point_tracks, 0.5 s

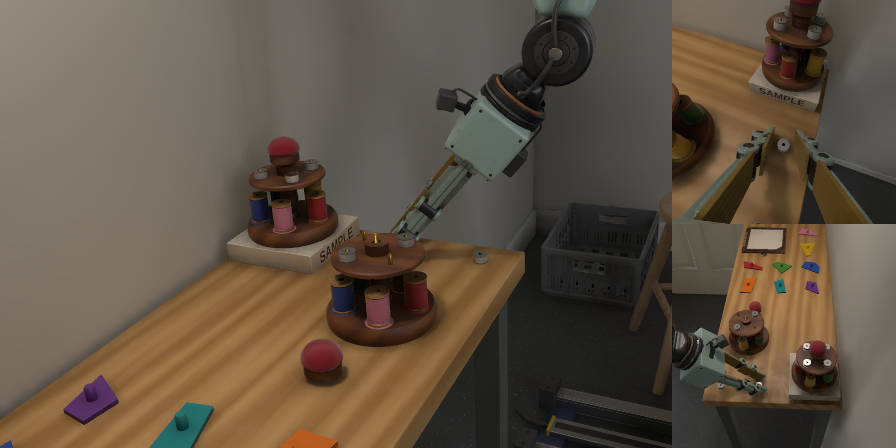R 101 13 1104, -53 69 49, 28 -40 87, 35. Camera 487, -9 -91 -39
0: (452.8, 173.0, 1.045)
1: (399.5, 240.0, 1.080)
2: (407.2, 224.4, 1.128)

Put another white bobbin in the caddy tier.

0: (452.9, 173.3, 1.045)
1: (401.1, 237.1, 1.090)
2: (405.8, 227.7, 1.119)
